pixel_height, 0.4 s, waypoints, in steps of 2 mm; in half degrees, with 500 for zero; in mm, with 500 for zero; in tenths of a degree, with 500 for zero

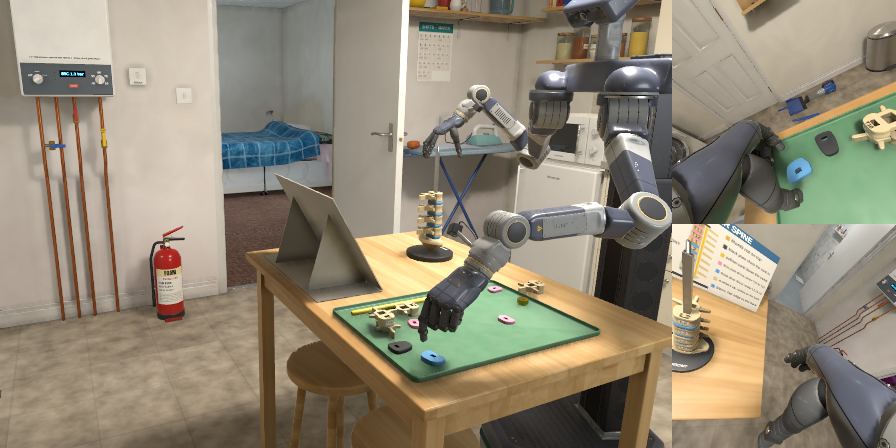R 380 236 1938, 0 100 0, -100 0 -5, 96, tips 15 -12 123, 21 106 124, 4 106 125, -13 107 122, -28 104 102. L 207 466 998, -10 99 13, 83 1 57, 40, tips 15 -9 124, 15 -85 125, 6 -43 75, -10 -40 66, -21 -39 60. Base. Camera 1275, 0 25 97, 100 -1 0

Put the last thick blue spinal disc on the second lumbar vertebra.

R443154519500500500500 L437331404507448508499t500500500i500500500m499500499r500500500l500501499
